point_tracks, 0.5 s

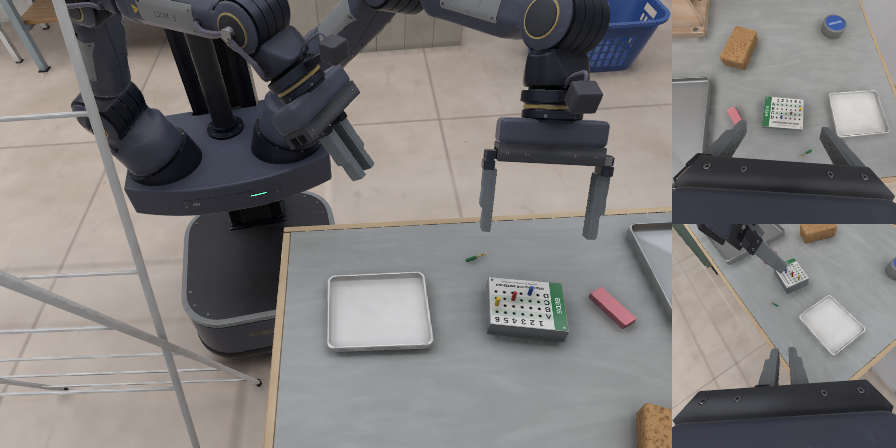R 30 -77 667, 57 74 34, -53 66 -54, 13. L 236 0 591, -3 97 24, -98 -7 17, 105. Camera 1417, -8 -67 -74
0: (304.2, 89.1, 0.625)
1: (364.2, 157.7, 0.675)
2: (351.7, 172.4, 0.658)
10: (550.2, 118.8, 0.562)
11: (481.3, 219.3, 0.601)
12: (593.6, 227.2, 0.580)

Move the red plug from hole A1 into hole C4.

done
